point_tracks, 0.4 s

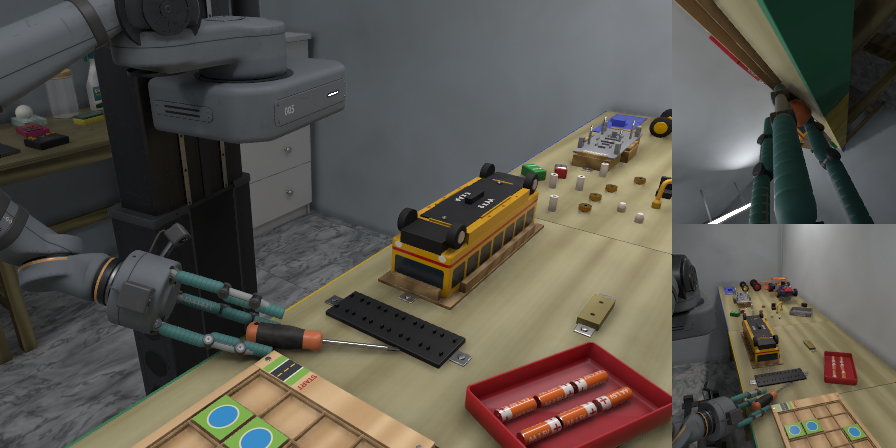R -90 139 726, 96 29 3, -28 85 45, 46. Base. Camera 461, 0 -91 -42
0: (180.3, 301.8, 0.722)
1: (273.1, 308.7, 0.711)
2: (262.1, 346.9, 0.741)
base: (0.000, 0.000, 0.000)

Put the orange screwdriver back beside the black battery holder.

0: (179.9, 298.1, 0.720)
1: (272.9, 304.9, 0.709)
2: (261.9, 343.4, 0.738)
